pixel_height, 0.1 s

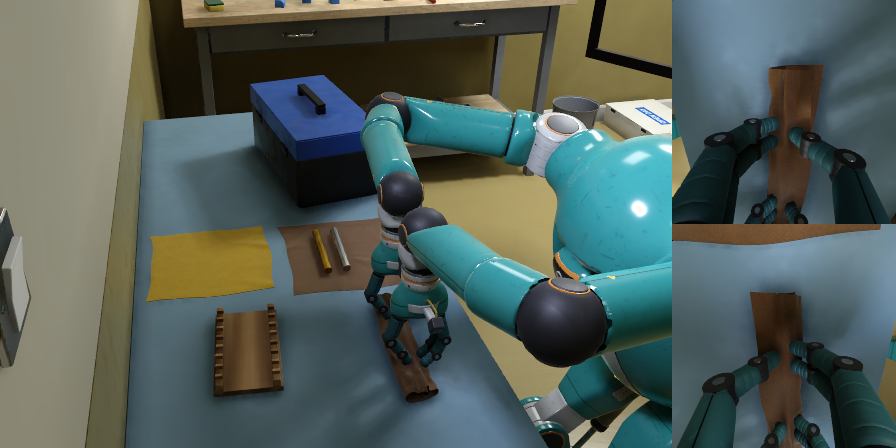R 100 756 979, 0 100 0, 98 0 19, 10, tips 0 -13 145, 12 14 147, -12 14 147. L 125 758 864, 0 100 0, -98 0 -19, 10, tips 0 14 145, 12 -13 146, -12 -14 147. Base. Camera 788, 0 51 86, 100 0 0

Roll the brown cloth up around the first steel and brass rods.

R400309031500500500499t500498501i500499500m500499500 L421353030500500500501t500500500i500500500m500500500
